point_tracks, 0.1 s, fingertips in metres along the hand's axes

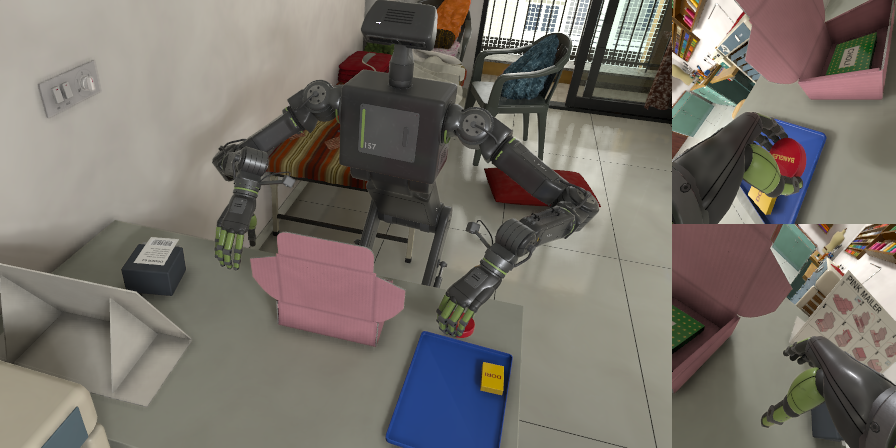R -225 70 1358, -4 87 49, -28 46 -84, 94, tips 15 -8 124, 21 101 126, 4 101 126, -13 102 122, -27 99 105. L 265 212 1224, -6 85 52, 85 -23 48, 60, tips 16 -7 124, 21 -82 125, 4 -83 125, -13 -78 122, -27 -79 109. Base. Camera 1703, 3 -84 -55
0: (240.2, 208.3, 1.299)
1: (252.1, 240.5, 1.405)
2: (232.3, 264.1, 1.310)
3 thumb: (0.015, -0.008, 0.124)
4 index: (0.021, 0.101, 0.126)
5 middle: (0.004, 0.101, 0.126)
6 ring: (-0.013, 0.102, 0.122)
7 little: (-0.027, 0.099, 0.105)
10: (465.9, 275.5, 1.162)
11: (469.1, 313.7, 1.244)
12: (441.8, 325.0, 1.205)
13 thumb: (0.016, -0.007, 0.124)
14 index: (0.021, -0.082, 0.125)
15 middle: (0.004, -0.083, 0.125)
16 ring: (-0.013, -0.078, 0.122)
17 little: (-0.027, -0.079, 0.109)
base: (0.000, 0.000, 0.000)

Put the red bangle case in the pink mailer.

0: (240.2, 208.4, 1.299)
1: (252.0, 240.6, 1.405)
2: (232.3, 264.1, 1.310)
7 little: (-0.028, 0.100, 0.105)
10: (461.7, 264.9, 1.174)
11: (460.5, 302.9, 1.256)
12: (443.4, 315.3, 1.215)
13 thumb: (0.016, -0.022, 0.124)
14 index: (0.021, -0.074, 0.124)
15 middle: (0.004, -0.078, 0.124)
16 ring: (-0.013, -0.077, 0.122)
